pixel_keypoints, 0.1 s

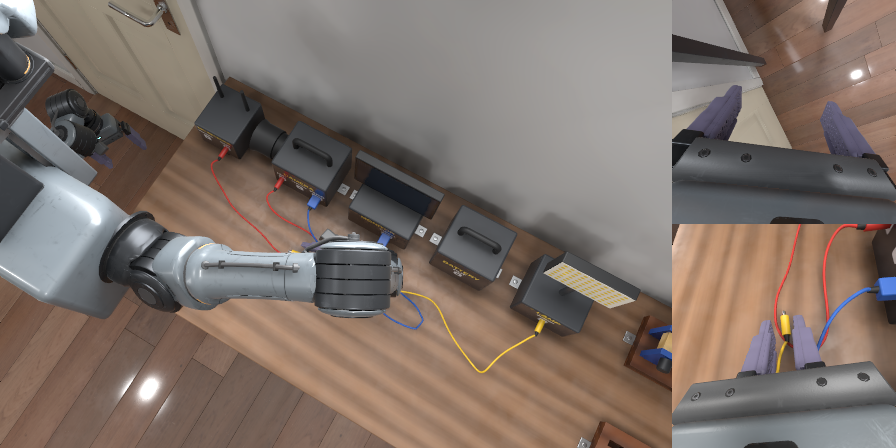R -66 66 1220, -72 -9 69, 37 -89 27, 24. L -552 -186 1450, 31 39 87, -89 45 11, 94. Base. Camera 2110, -1 -28 -96

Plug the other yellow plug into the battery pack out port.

R503553512461556511468529511 L258356500 B500500500
